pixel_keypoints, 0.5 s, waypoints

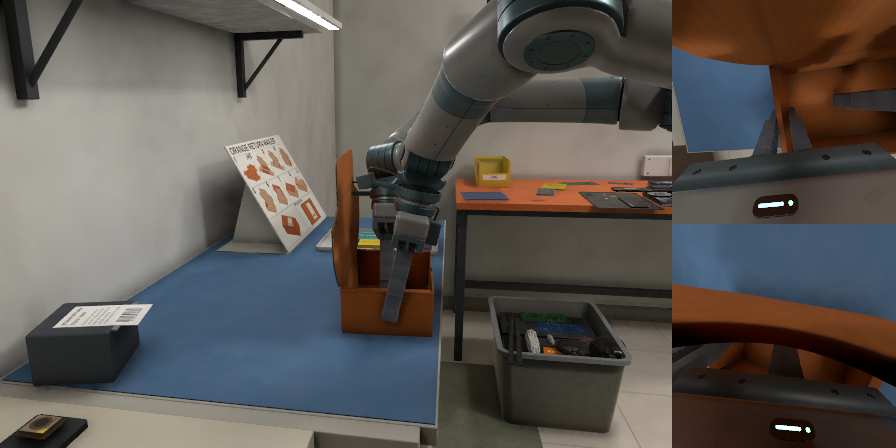R 91 137 975, -4 99 -16, 15 16 98, 0. L 88 138 861, -19 96 23, 14 -20 97, 19. Base. Camera 374, -2 -97 -23

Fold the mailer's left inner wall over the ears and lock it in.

R550519502549616502549617502 L570516500554618490553626504 B500500500
